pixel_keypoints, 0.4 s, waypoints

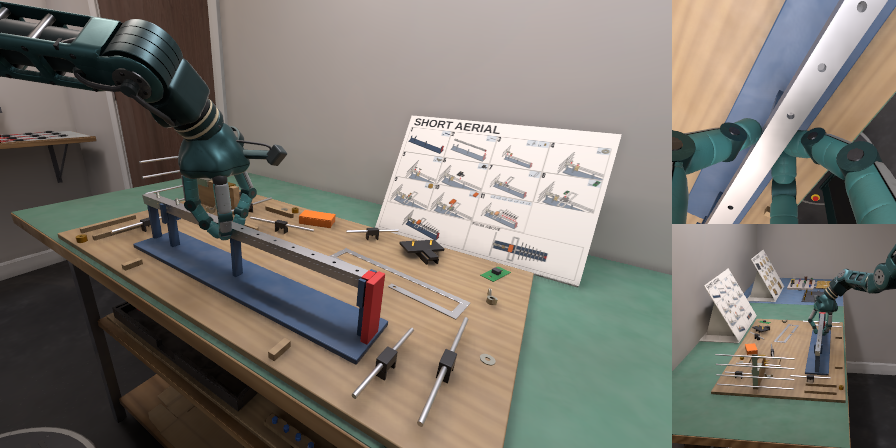R -176 8 512, -2 90 43, -55 35 -76, 12, tips 0 -28 152, 7 4 152, -7 4 152. Base. Camera 315, 5 -92 -38

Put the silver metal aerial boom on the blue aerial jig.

R379394501401499515375517486t500490500i513508500m488507499 B500500500
